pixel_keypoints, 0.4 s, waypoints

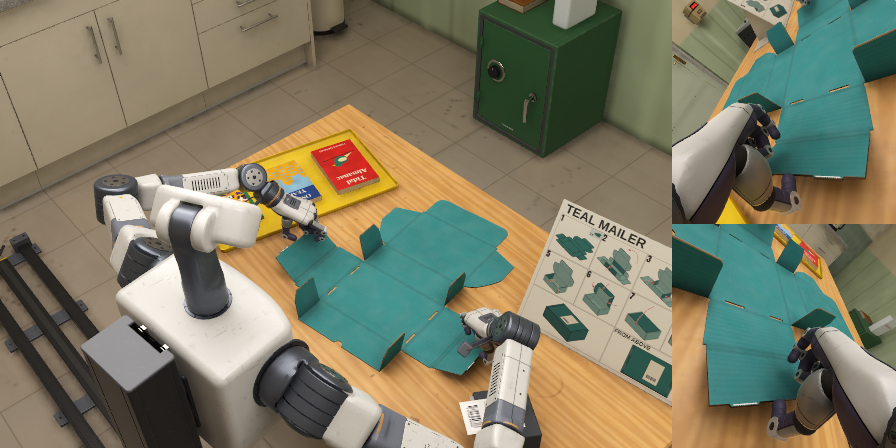R 305 268 1847, 2 64 77, -36 -71 60, 31, tips 14 14 108, 16 78 107, 6 43 75, -10 40 66, -21 39 59. L -73 44 2100, 20 73 65, -95 -2 31, 30, tips 14 -16 107, 16 -77 107, 6 -44 74, -10 -40 66, -22 -39 60. Base. Camera 1500, -6 -73 -68

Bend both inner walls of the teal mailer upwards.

R628608499628666501618642498t505506497i500500500m500500500r500500500l500500500 L473475482476530481491531482t505496498i500499500m500500500r500500500l501500500 B500501500
